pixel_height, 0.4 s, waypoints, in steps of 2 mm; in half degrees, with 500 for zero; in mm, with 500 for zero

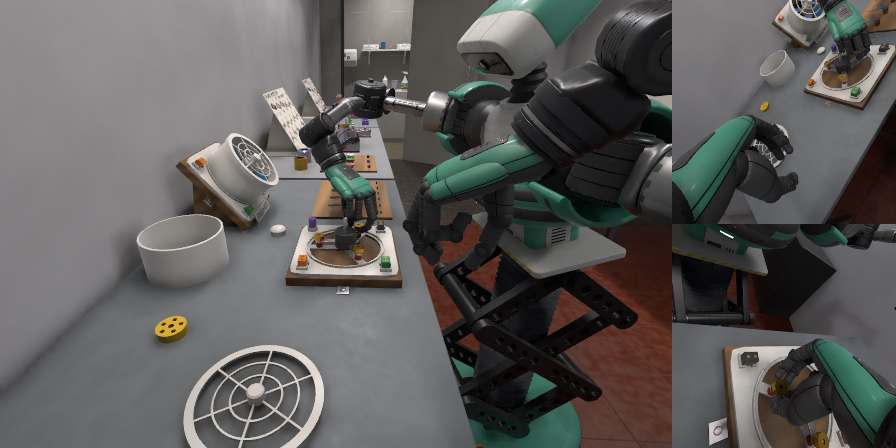R 44 328 682, 0 100 -1, 73 -1 -68, 22, tips 15 28 124, 24 65 125, 6 66 125, -10 41 65, -21 39 58. L 124 188 315, 0 100 1, 87 0 -49, 24, tips 15 -27 124, 24 -67 125, 6 -66 125, -10 -41 66, -21 -39 60. Camera 1237, -1 43 90, 100 1 0

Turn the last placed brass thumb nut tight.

R357223454500386501493t500504500i500496500m500496500r500500501l500500501 L453252524500500500501t500501500m500500500l500500500
